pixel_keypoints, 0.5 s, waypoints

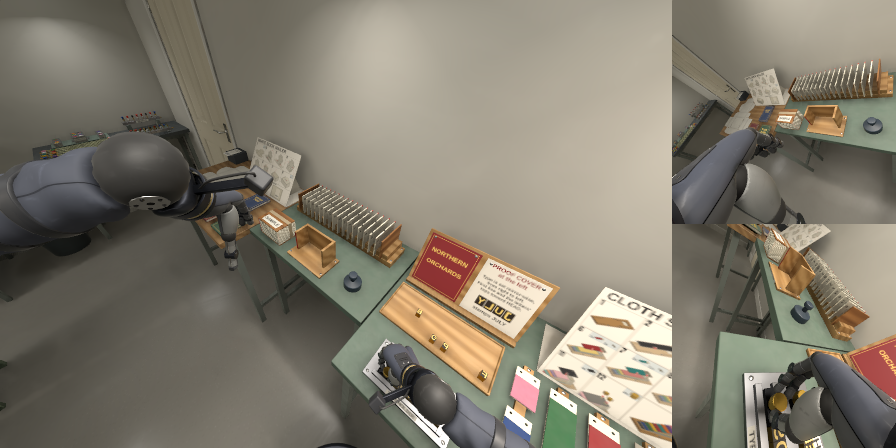R 143 404 613, -1 76 65, -20 -64 75, 21, tips 15 29 124, 24 64 126, 6 65 125, -10 43 56, -22 42 51. L -182 30 427, 0 76 64, 10 64 -76, 96, tips 15 12 123, 21 -106 124, 4 -106 125, -13 -107 122, -28 -104 102. Base. Camera 1618, 0 -76 -64

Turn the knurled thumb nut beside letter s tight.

R559693502555733496548703506t500498500i500504500m500503500r500499503l500499503 L385438502398556502411492502
